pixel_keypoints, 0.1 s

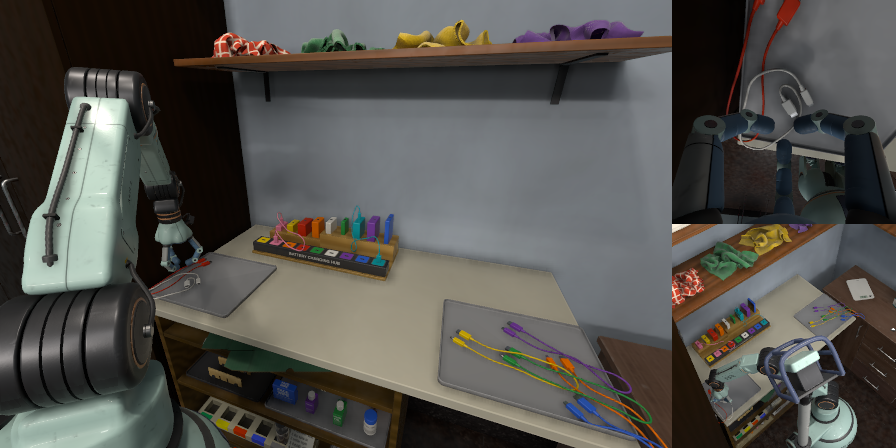R -468 127 916, 0 92 39, 80 23 -55, 24, tips 0 -20 133, 17 10 133, -17 10 133. Base. Camera 551, 0 -92 -40

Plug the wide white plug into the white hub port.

R338510504343561501349566507t500500500i500500500m500500500 B500500500
